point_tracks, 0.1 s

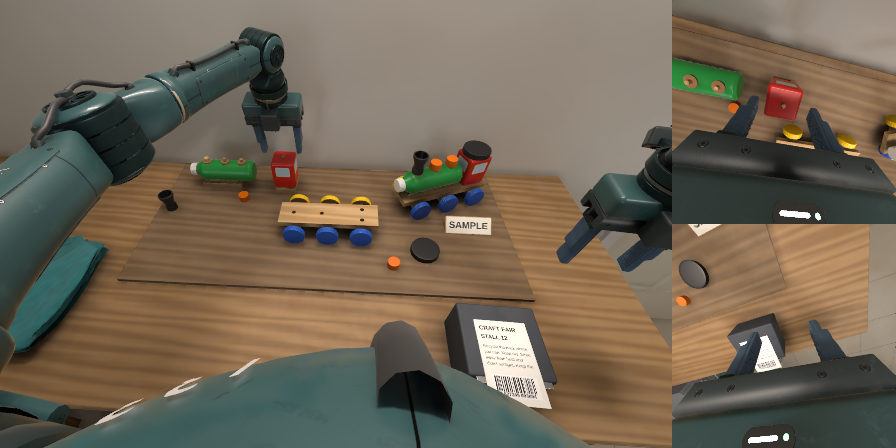R 350 44 411, 1 65 76, 99 13 -12, 67. L -122 -174 688, 2 56 83, 100 4 -5, 68. Base. Head 10 49. Camera 528, 0 -66 -75
0: (670.1, 189.7, 0.320)
1: (561.7, 251.2, 0.416)
2: (632.2, 260.2, 0.406)
10: (270.5, 97.4, 0.589)
11: (300.0, 145.9, 0.686)
12: (261.4, 144.8, 0.690)
base: (0.000, 0.000, 0.000)
head: (0.178, 0.851)

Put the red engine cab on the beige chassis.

0: (669.8, 189.7, 0.320)
1: (561.6, 251.3, 0.416)
2: (632.0, 260.2, 0.406)
10: (270.8, 101.6, 0.596)
11: (300.0, 149.0, 0.694)
12: (261.7, 147.9, 0.698)
head: (0.176, 0.851)
